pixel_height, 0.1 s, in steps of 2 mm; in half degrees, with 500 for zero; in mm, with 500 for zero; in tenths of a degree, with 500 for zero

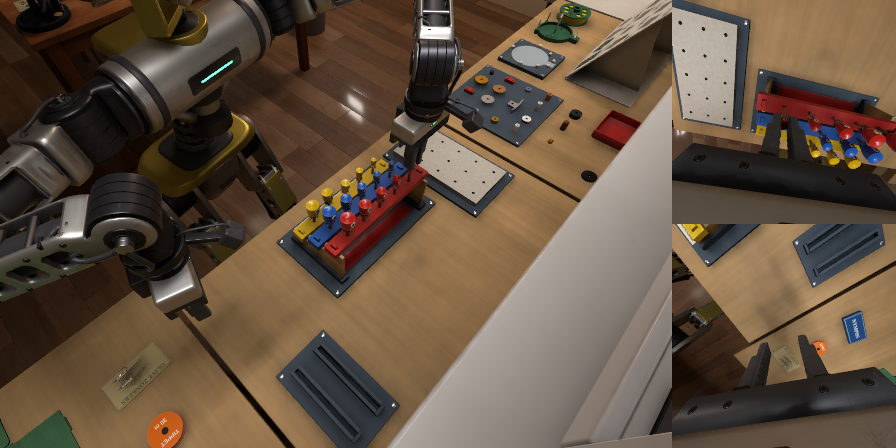R -209 504 215, 0 100 0, 47 0 -88, 40. L 137 551 516, 0 100 0, -70 0 -71, 11. Base. Camera 1527, -2 83 56, 100 2 0

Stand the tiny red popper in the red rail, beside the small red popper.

R196297511 L412160487501500499496 B500500500
